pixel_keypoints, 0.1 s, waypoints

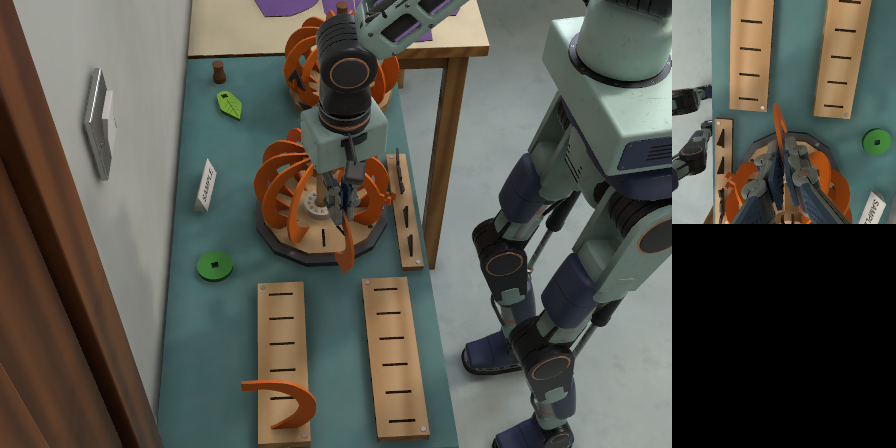R 7 -21 1162, -2 61 79, -92 31 -26, 3. Base. Camera 1848, 1 -65 -76

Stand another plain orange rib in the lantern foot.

R487344547493428542481430546 B500500500
